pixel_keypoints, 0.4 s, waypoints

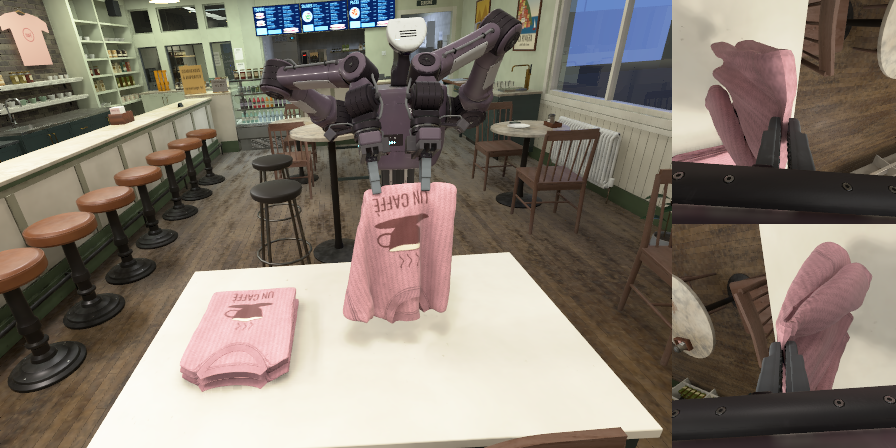R 93 -80 881, 15 99 -4, 3 4 100, 3. L 205 -87 878, -2 100 -4, -3 -4 -100, 7. Base. Camera 752, -7 -91 -42

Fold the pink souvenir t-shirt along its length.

R531371500539446504538448496 L588365500588441504586442496 B500500500
